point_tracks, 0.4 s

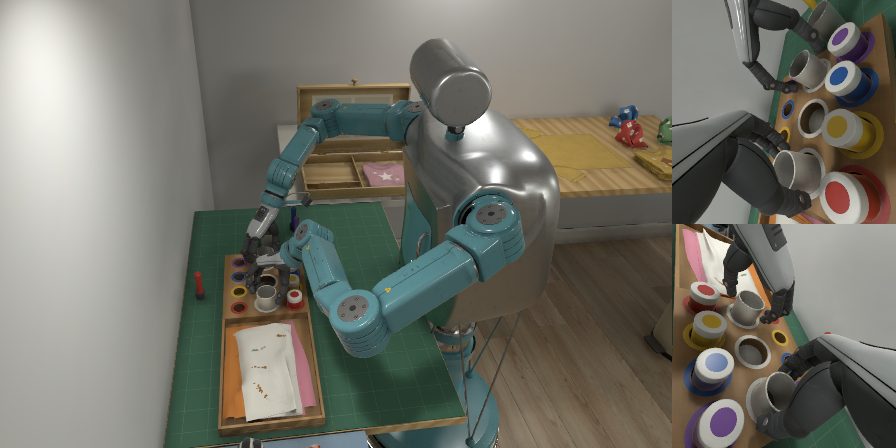R -192 81 1360, 3 82 58, -66 45 -60, 55, tips 16 11 124, 21 82 125, 4 82 126. L -170 170 1238, -21 91 35, 84 35 -42, 55, tips 15 -11 124, 21 -81 125, 4 -81 126. Base. Camera 1696, 4 -81 -59
0: (258.6, 216.4, 1.290)
1: (273.9, 246.5, 1.382)
2: (253.1, 260.0, 1.337)
3: (0.016, 0.011, 0.124)
4: (0.021, 0.082, 0.125)
5: (0.004, 0.082, 0.126)
10: (274.0, 248.4, 1.196)
11: (278.0, 298.6, 1.222)
12: (254.1, 286.1, 1.254)
13: (0.015, -0.011, 0.124)
14: (0.021, -0.081, 0.125)
15: (0.004, -0.081, 0.126)
base: (0.000, 0.000, 0.000)

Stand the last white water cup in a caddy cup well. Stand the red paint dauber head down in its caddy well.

0: (258.5, 214.3, 1.287)
1: (274.3, 244.3, 1.380)
2: (252.4, 258.4, 1.332)
3: (0.015, 0.010, 0.124)
4: (0.021, 0.083, 0.125)
5: (0.004, 0.083, 0.126)
10: (273.9, 246.2, 1.192)
11: (278.5, 296.9, 1.217)
12: (253.5, 283.9, 1.250)
13: (0.015, -0.010, 0.124)
14: (0.021, -0.082, 0.125)
15: (0.004, -0.084, 0.125)
